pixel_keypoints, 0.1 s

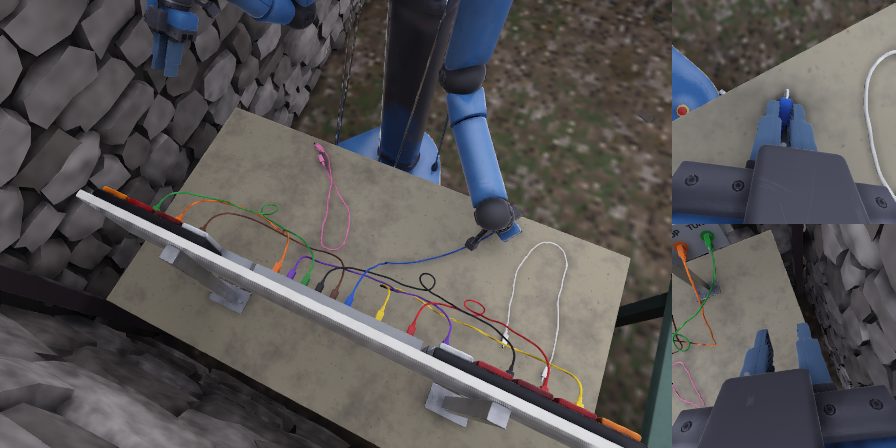R -364 -334 863, -35 79 51, -81 -53 26, 26. L 453 2 1078, 49 10 86, 44 82 -35, 11. Base. Camera 1042, -5 -37 -93

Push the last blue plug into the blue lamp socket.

L662491484671507485667497482 B500500500
